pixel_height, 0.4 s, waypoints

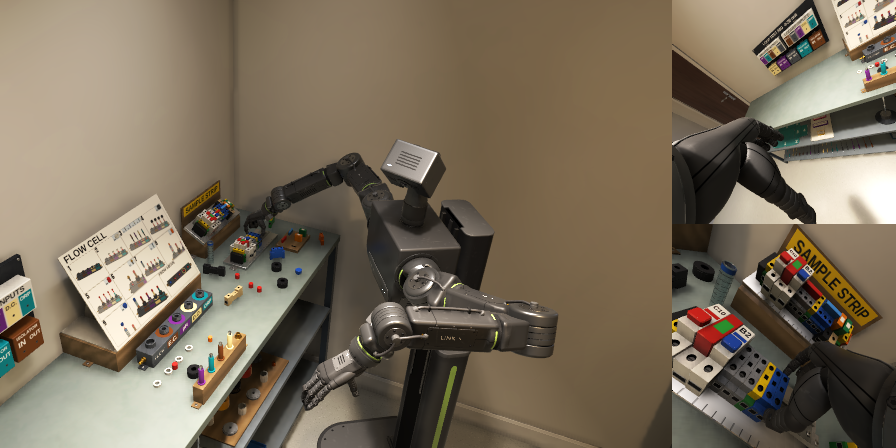R -220 1135 1869, -1 100 -1, -93 -1 36, 32, tips 12 10 103, 11 72 105, 6 38 54, -8 36 48, -18 35 44. L 60 842 798, 0 100 0, 98 0 21, 81, tips 13 10 103, 18 -89 104, 3 -90 105, -11 -90 102, -24 -88 86. Base. Camera 1193, 4 49 87, 100 -8 0

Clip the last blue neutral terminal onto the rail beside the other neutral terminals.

R254232065500500500505t500496500i501501500m500499508r500498507l500499505 L330394351 B500500500
